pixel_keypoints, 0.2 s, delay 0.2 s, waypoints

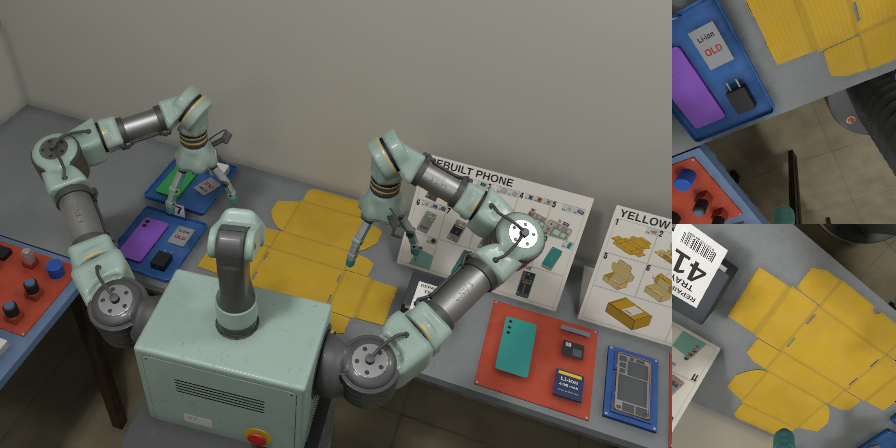R 86 37 1453, -6 71 70, -97 -21 12, 142, tips 0 -82 147, 71 41 147, -71 41 147. L -318 -74 1602, -6 71 70, 97 21 -12, 142, tips 0 82 147, 71 -41 147, -71 -41 147. Base. Camera 2151, 6 -71 -71

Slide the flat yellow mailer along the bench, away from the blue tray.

R543462498574536498500511498 L357391499394462499328441500 B483546465
